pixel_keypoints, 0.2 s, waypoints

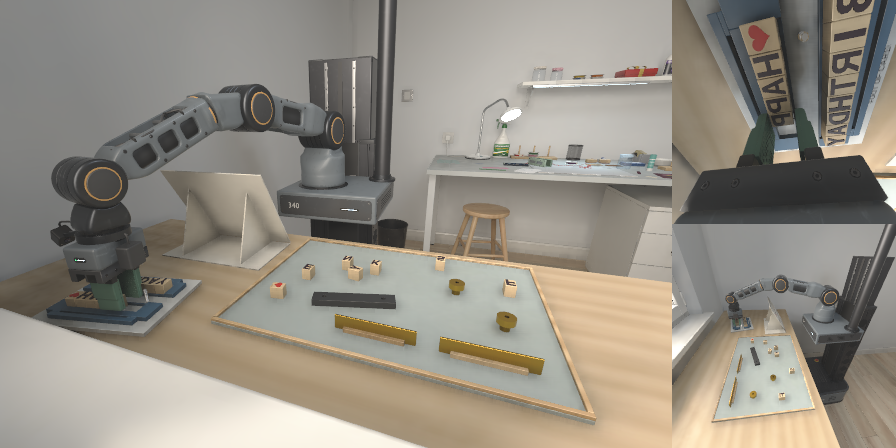R -351 117 518, 1 95 32, 14 -32 94, 28. Base. Camera 312, -1 -94 -33

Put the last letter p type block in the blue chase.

R268502500271620491298592509 B500500500
